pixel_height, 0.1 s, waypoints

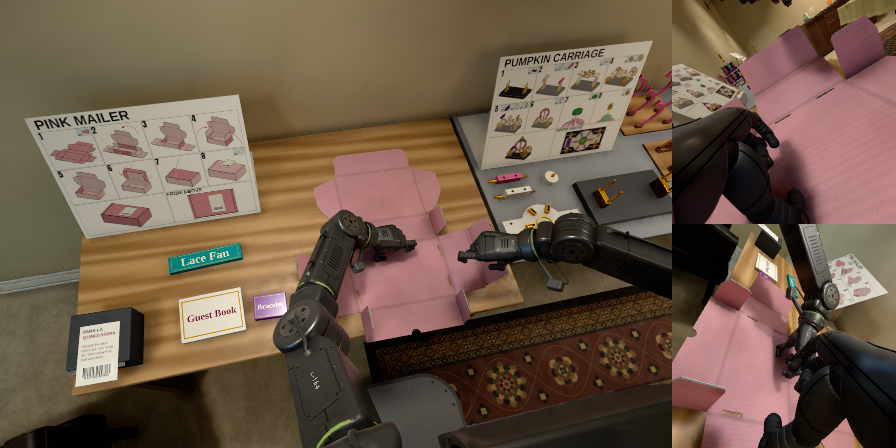R 350 788 286, -7 100 0, -98 -7 19, 31, tips 12 10 91, 13 69 91, 5 37 63, -8 33 55, -18 33 50. L 207 915 352, 32 94 -11, -92 28 -27, 31, tips 13 -9 91, 13 -69 91, 6 -37 63, -9 -33 55, -18 -33 50. Base. Camera 925, 6 90 43, 100 -6 0

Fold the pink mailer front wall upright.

R473275131498525493499t500500500i501500500m500500500r500501499l500501500 L395258000500501497504t497504499i500500500m500500500r500500501l500500500 B500500500
